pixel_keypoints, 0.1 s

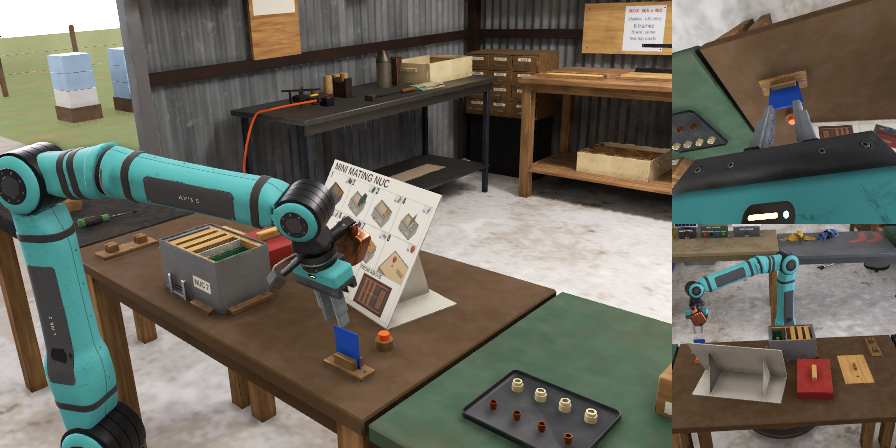R 0 167 1178, 23 84 49, -70 -20 69, 25. Base. Camera 673, -6 -94 -34

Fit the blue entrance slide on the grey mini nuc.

R484560503517651491483630514 B500500500
